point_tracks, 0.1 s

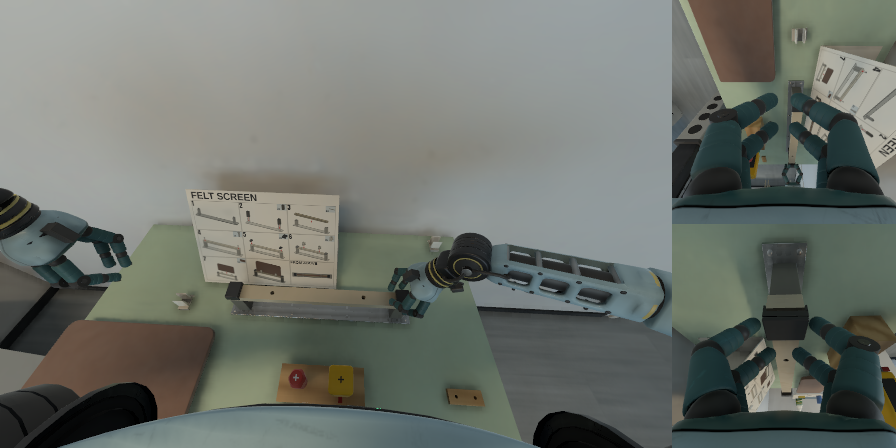R 158 183 568, -39 56 73, -6 77 -63, 50, tips 18 -32 131, 19 34 131, -19 17 128, -19 -17 128. L -415 82 411, 18 62 76, 6 -78 62, 12, tips 19 14 131, 19 -14 131, -19 -14 131, -19 14 131. Base. Camera 681, 0 -63 -78
0: (430.4, 276.8, 0.481)
1: (395.8, 282.2, 0.590)
2: (398.9, 309.0, 0.546)
3: (0.018, -0.032, 0.131)
4: (0.019, 0.034, 0.131)
5: (-0.019, 0.017, 0.128)
6: (-0.019, -0.017, 0.128)
10: (28.9, 228.5, 0.319)
11: (114.6, 260.2, 0.421)
12: (102.6, 276.1, 0.401)
13: (0.019, 0.014, 0.131)
14: (0.019, -0.014, 0.131)
15: (-0.019, -0.014, 0.131)
16: (-0.019, 0.014, 0.131)
base: (0.000, 0.000, 0.000)

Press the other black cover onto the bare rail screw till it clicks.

0: (430.4, 276.8, 0.480)
1: (395.9, 282.5, 0.589)
2: (398.8, 308.6, 0.547)
3: (0.018, -0.031, 0.131)
4: (0.019, 0.031, 0.131)
5: (-0.019, 0.029, 0.130)
6: (-0.019, -0.029, 0.130)
10: (28.6, 228.6, 0.319)
11: (114.5, 260.2, 0.421)
12: (102.4, 276.2, 0.401)
13: (0.019, 0.015, 0.131)
14: (0.019, -0.015, 0.131)
